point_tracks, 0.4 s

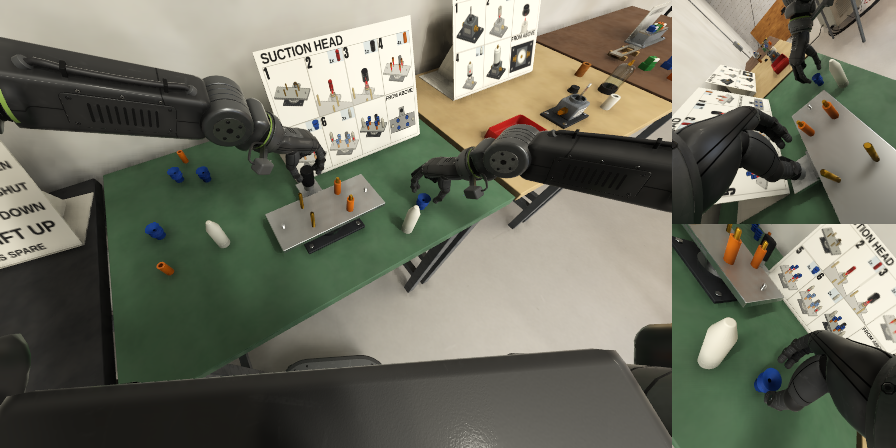R 215 -74 596, 0 54 84, -72 -58 37, 41, tips 13 12 104, 20 66 106, 5 67 105, -8 34 55, -18 33 50. L -58 -107 516, 5 50 87, -83 50 -24, 27, tips 13 -19 105, 20 -60 106, 5 -59 105, -9 -34 54, -18 -33 49. Base. Camera 510, 0 -55 -84
0: (443.6, 152.9, 0.495)
1: (436.5, 199.0, 0.584)
2: (414.4, 185.4, 0.607)
3: (0.013, 0.012, 0.104)
4: (0.020, 0.066, 0.106)
5: (0.005, 0.067, 0.105)
6: (-0.008, 0.034, 0.055)
7: (-0.018, 0.033, 0.050)
10: (296.0, 122.1, 0.412)
11: (297.0, 176.5, 0.510)
12: (316.7, 166.1, 0.521)
13: (0.013, -0.019, 0.105)
14: (0.020, -0.060, 0.106)
15: (0.005, -0.059, 0.105)
16: (-0.009, -0.034, 0.054)
17: (-0.018, -0.033, 0.049)
base: (0.000, 0.000, 0.000)

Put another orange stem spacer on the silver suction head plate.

0: (443.3, 152.9, 0.495)
1: (436.4, 199.1, 0.584)
2: (414.2, 185.4, 0.607)
6: (-0.009, 0.033, 0.056)
7: (-0.018, 0.033, 0.049)
10: (244.0, 111.4, 0.450)
11: (254.7, 166.0, 0.544)
12: (270.0, 153.0, 0.563)
16: (-0.009, -0.033, 0.056)
17: (-0.017, -0.033, 0.050)
